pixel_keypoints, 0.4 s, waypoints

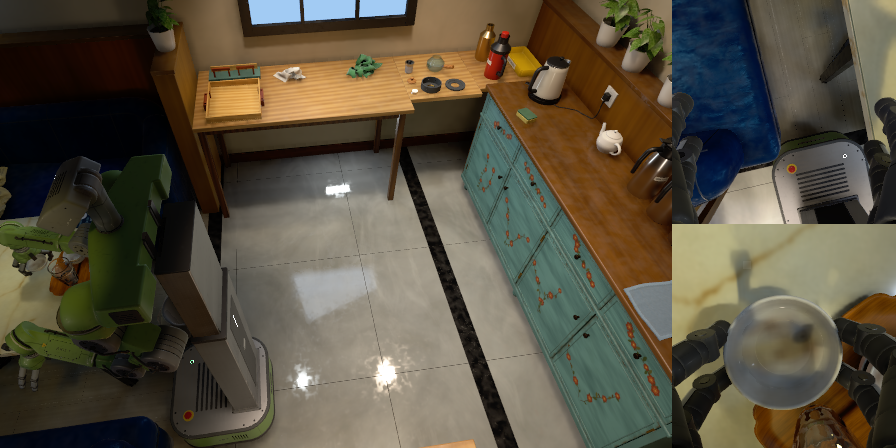R -1239 162 1772, -21 50 84, 58 -63 52, 70, tips 19 -44 146, 18 41 147, -18 43 147, -18 -44 146. L -988 472 1435, -34 56 75, 11 -77 63, 126, tips 18 74 147, 18 -74 147, -18 -74 147, -18 74 147. Base. Camera 2312, 0 -63 -77

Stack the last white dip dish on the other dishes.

R211516518213543522231527514t500510499i500484498m500484498r500517498 L200690500i500500500m500500500 B500500500
